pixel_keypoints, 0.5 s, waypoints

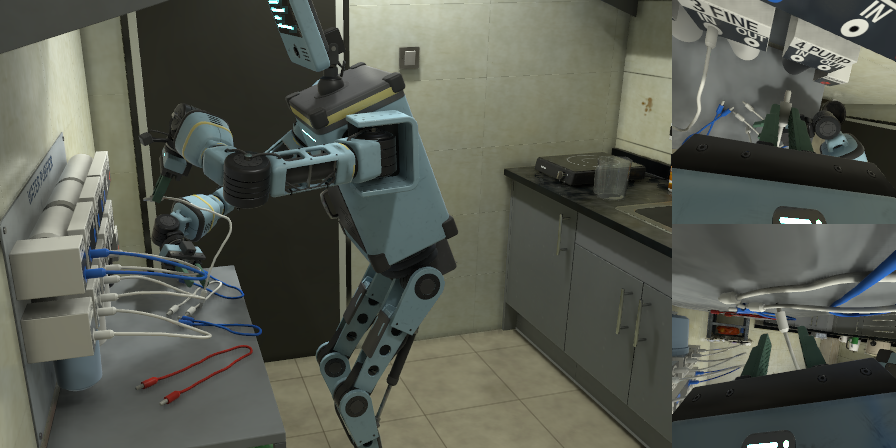R -360 150 1786, 53 63 -56, 67 9 74, 38. L -441 -70 1700, -45 84 29, -26 -43 86, 14. Base. Camera 1532, -1 -95 -31

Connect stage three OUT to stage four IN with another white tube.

R347557486358601486375603488 L341393500322454497322458504
